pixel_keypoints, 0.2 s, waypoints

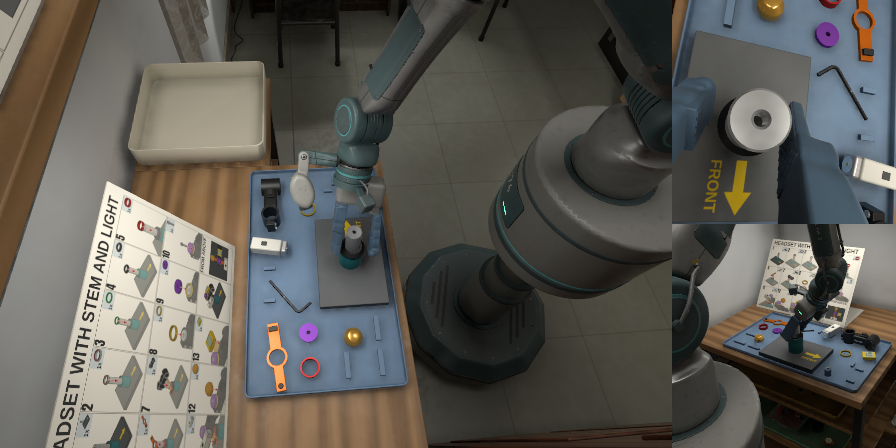R 8 45 786, -15 87 47, -99 -12 -9, 54. Camera 801, 3 -48 -88

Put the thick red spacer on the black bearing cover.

R513446499
